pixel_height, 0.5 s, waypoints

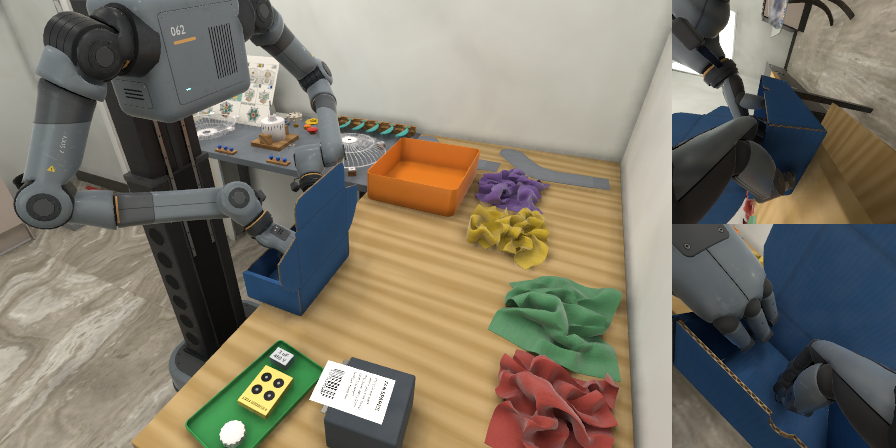R -120 620 740, 4 100 0, 95 -4 -30, 0, tips 16 43 122, 24 51 125, 6 49 124, -13 52 121. L -55 606 838, 50 79 -35, 46 10 88, 18, tips 17 -35 122, 26 -69 125, 6 -68 125, -14 -65 122. Base. Camera 639, -2 55 83, 100 4 0

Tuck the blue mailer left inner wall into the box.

R295273010499500501500t502515494i499491496m500496498r500500500 L326239032484499504482t503478492i499519495m500511497r501508497 B500500500
